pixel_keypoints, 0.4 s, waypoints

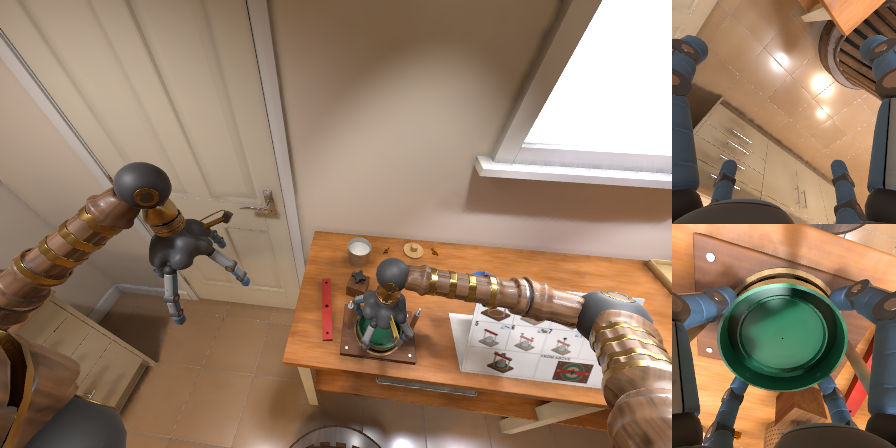R 139 323 825, 0 71 71, -80 -42 42, 132, tips 0 -79 179, 76 -1 179, 0 73 179, -76 -1 179. L -338 133 651, 0 71 71, 99 8 -8, 195, tips 0 110 179, 110 0 179, 0 -110 179, -110 0 179. Base. Camera 1749, 0 -71 -71

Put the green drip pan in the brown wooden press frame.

R546623513560669516524631508t500514499i475501497m500477497r525501497 L347531499408582499327571499 B500500500
